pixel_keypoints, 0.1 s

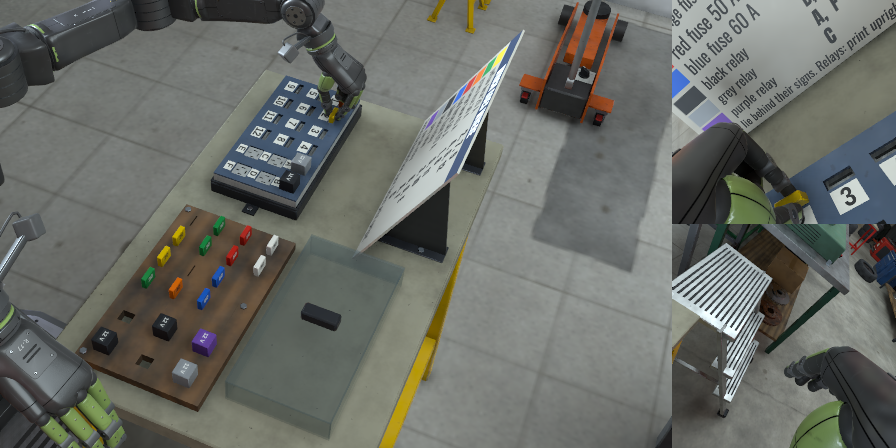R -286 204 951, -7 67 73, 89 37 -25, 96, tips 15 -12 123, 21 106 124, 4 106 125, -13 107 122, -28 104 102. L -1 -210 1680, -17 63 76, -92 -37 11, 0, tips 15 -35 124, 16 -52 125, 7 -45 63, -10 -43 56, -22 -42 51. Camera 1138, 7 -67 -73

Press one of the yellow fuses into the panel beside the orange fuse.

R217686500t500500500 L510259499493328500504334499t500502500i500498500m500500500r500500500l501500501
